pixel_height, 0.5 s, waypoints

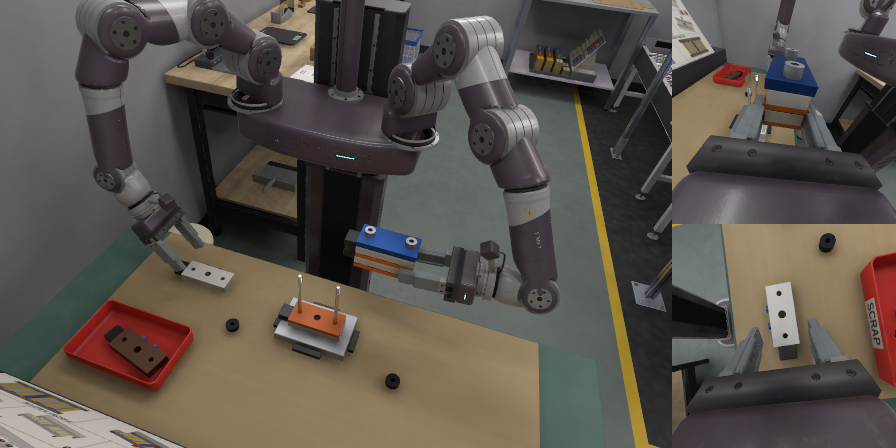R -287 704 668, 54 82 -19, -32 -1 -95, 64. L 169 582 549, -94 11 32, 32 0 95, 52. Base. Camera 784, 4 66 75, 100 -6 0

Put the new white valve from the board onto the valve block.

R191267031500501500500 L407263204500500501490 B500500500
